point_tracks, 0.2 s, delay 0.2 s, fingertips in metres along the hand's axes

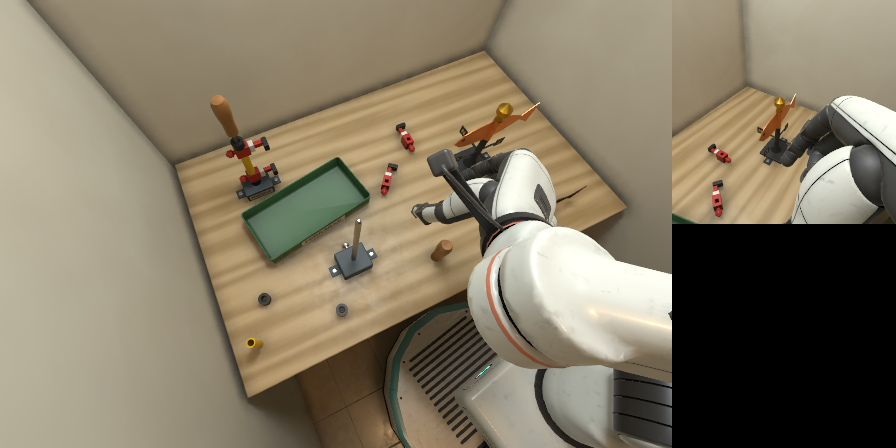R 176 -51 494, -27 -4 96, 80 -57 20, 55, tips 22 11 177, 22 113 178, 9 62 106, -14 57 94, -30 56 85. Base. Camera 711, -1 -39 -92
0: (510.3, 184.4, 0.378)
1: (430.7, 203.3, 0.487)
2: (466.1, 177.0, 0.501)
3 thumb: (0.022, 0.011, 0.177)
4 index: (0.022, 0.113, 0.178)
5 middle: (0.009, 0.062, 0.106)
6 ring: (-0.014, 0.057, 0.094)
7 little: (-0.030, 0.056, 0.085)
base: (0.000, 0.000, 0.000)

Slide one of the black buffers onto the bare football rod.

0: (460.6, 245.9, 0.423)
1: (400.0, 250.2, 0.530)
2: (421.5, 229.6, 0.543)
3 thumb: (0.022, 0.028, 0.177)
4 index: (0.022, 0.100, 0.178)
5 middle: (0.009, 0.061, 0.106)
7 little: (-0.030, 0.055, 0.085)
